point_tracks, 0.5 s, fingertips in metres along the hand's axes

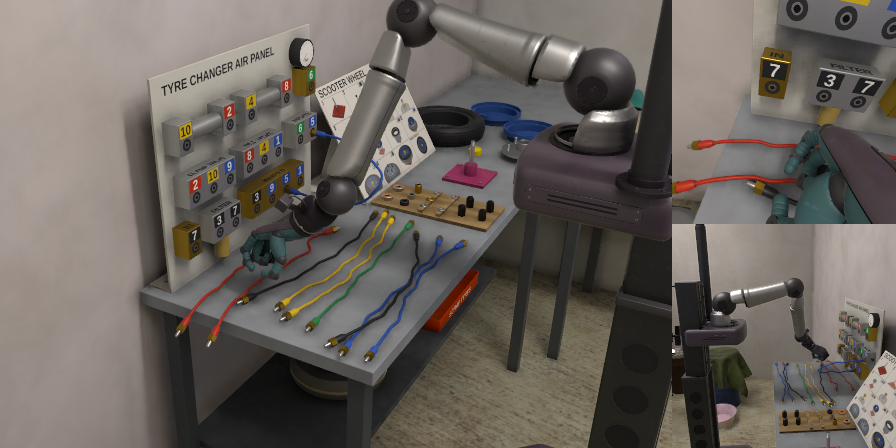R -155 102 1497, -31 94 12, -72 -32 61, 12, tips 17 28 106, 17 66 108, 6 43 74, -10 40 66, -21 39 59. Base. Camera 1616, 1 -89 -45
0: (274.5, 217.5, 1.482)
1: (261.2, 278.0, 1.487)
2: (250.6, 272.2, 1.506)
3 thumb: (0.017, 0.028, 0.106)
4 index: (0.017, 0.066, 0.108)
5 middle: (0.006, 0.043, 0.074)
6 ring: (-0.010, 0.040, 0.066)
7 little: (-0.021, 0.039, 0.059)
base: (0.000, 0.000, 0.000)

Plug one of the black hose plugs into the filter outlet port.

0: (276.1, 228.5, 1.500)
1: (260.1, 287.7, 1.503)
2: (250.4, 281.5, 1.523)
5 middle: (0.006, 0.044, 0.074)
7 little: (-0.021, 0.040, 0.059)
